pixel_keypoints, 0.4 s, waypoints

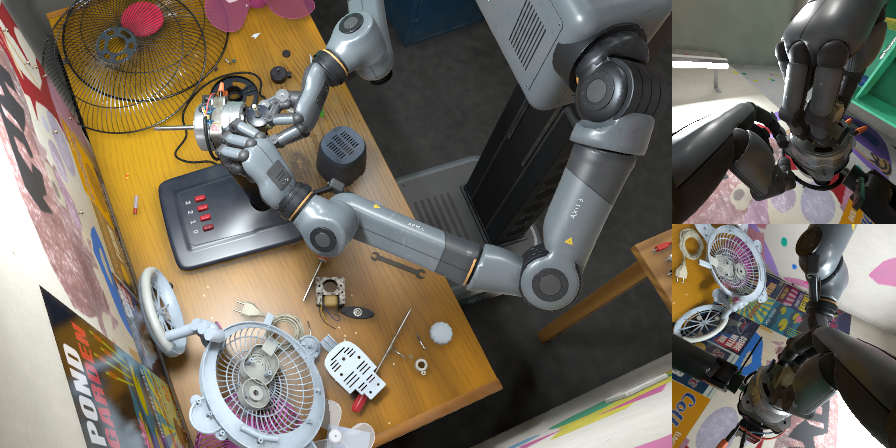R -130 -168 1119, -96 20 18, 12 92 -36, 29, tips 16 24 123, 26 70 125, 6 70 126, -14 43 57. L -182 -124 1082, -84 -25 47, 18 71 68, 3, tips 17 -32 108, 25 -60 109, 6 -44 75, -13 -41 66. Base. Camera 1384, 4 -38 -93

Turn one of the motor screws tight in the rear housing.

R491324500422335498423362502t511556466i497467486m500466482r500500500 L444404501388392503383372500t500500500i500499501m500500500r500500500 B500500500
